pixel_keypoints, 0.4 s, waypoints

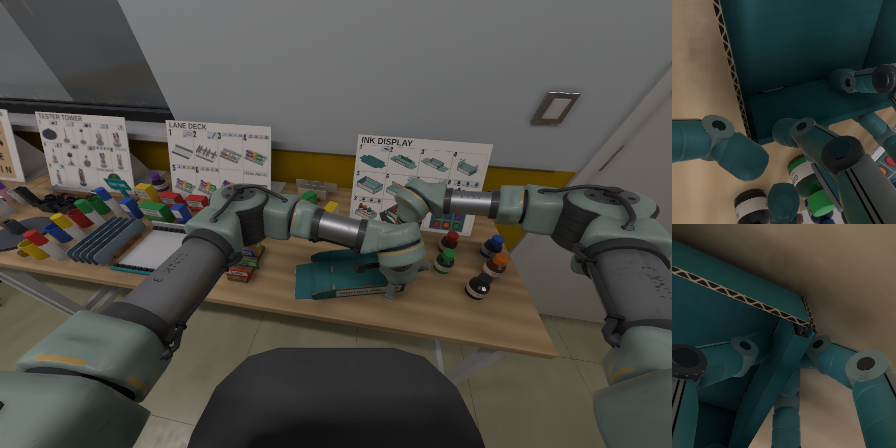R 180 113 672, 0 72 70, 100 1 0, 6, tips 0 -17 146, 7 5 144, -6 6 144. L 167 132 596, 25 41 88, -55 -69 48, 9, tips 0 0 147, 16 -10 108, -16 -10 109. Base. Head 0 44. Camera 1412, 0 -72 -70

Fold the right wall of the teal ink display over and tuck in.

R568504472553547475566547476t500494500i507504501m492504501 L538542414533565426546575422t500499500i500500500m500500500 B500500500
